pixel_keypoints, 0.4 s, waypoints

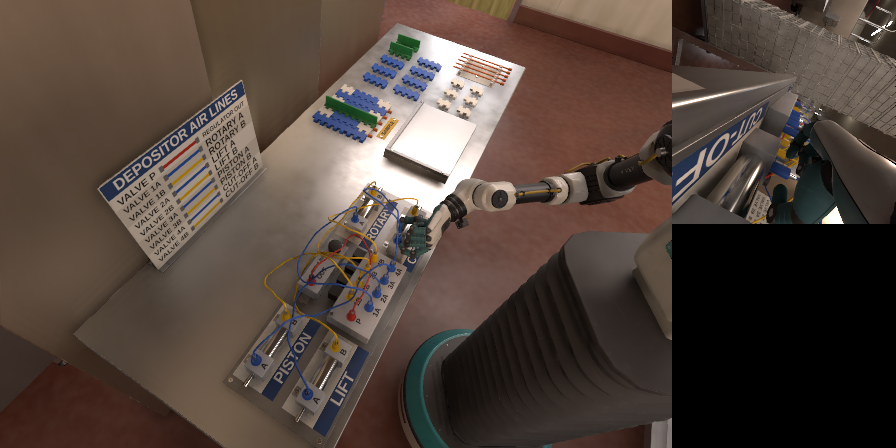R 152 33 946, -97 8 24, -8 82 -57, 21, tips 16 22 106, 17 72 108, 6 44 67, -10 42 58, -22 41 53. Base. Camera 1688, 7 -58 -81

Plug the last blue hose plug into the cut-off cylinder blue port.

R629487438576479439576505436t500500500i500501500m500500506r500499505l500499505 B500500500
